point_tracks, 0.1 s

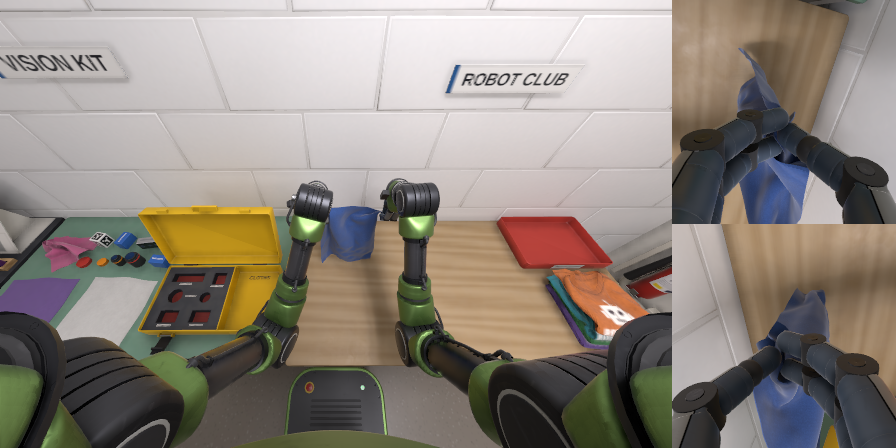R 161 -34 726, -8 38 92, -2 93 -38, 0, tips 0 -11 146, 12 4 148, -12 4 148. L -44 -27 724, 6 37 93, -12 -92 38, 0, tips 0 4 144, 12 -5 146, -12 -7 146. Base. Head 0 52. Camera 856, 0 -61 -79
0: (397.2, 194.1, 0.616)
1: (384.6, 209.6, 0.730)
2: (385.0, 215.2, 0.722)
3: (0.000, -0.011, 0.146)
4: (0.012, 0.004, 0.148)
5: (-0.012, 0.004, 0.148)
10: (316.2, 196.6, 0.613)
11: (320.9, 211.7, 0.728)
12: (321.5, 217.3, 0.721)
13: (0.000, 0.004, 0.144)
14: (0.012, -0.005, 0.146)
15: (-0.012, -0.007, 0.146)
base: (0.000, 0.000, 0.000)
head: (0.001, 0.908)

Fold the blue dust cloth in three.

0: (397.2, 194.1, 0.615)
1: (384.6, 209.7, 0.730)
2: (385.0, 215.3, 0.722)
3: (0.000, 0.009, 0.136)
4: (0.012, -0.013, 0.140)
5: (-0.012, -0.013, 0.140)
10: (316.2, 196.6, 0.613)
11: (321.0, 211.7, 0.728)
12: (321.6, 217.3, 0.721)
13: (0.000, -0.012, 0.136)
14: (0.012, 0.006, 0.140)
15: (-0.012, 0.005, 0.140)
head: (0.001, 0.909)
